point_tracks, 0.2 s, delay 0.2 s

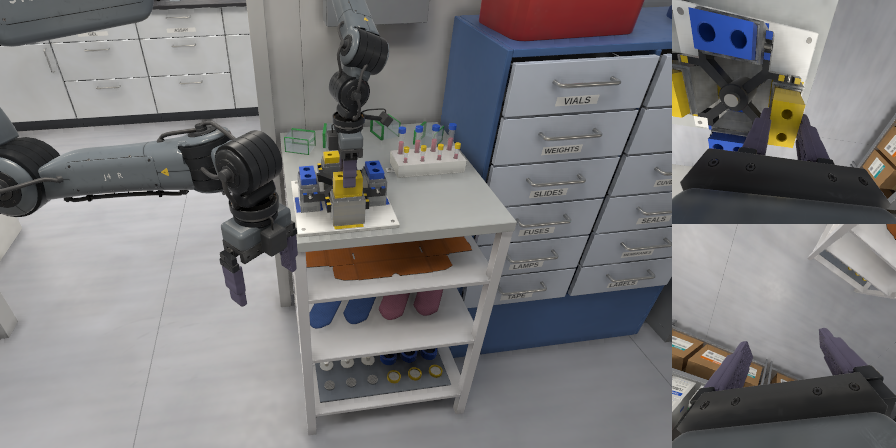R -114 87 736, 1 81 59, 67 -44 60, 94. L 27 -109 1075, 0 81 59, 15 58 -80, 36. Base. Camera 679, -1 -81 -59
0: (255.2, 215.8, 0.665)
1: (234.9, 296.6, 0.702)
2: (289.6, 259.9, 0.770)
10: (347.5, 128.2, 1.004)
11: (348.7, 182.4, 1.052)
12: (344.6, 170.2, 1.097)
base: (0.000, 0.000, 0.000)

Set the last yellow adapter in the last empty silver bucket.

0: (255.3, 215.8, 0.665)
1: (234.9, 296.6, 0.702)
2: (289.6, 259.8, 0.770)
10: (347.2, 140.6, 1.022)
11: (349.0, 194.7, 1.065)
12: (343.9, 179.7, 1.119)
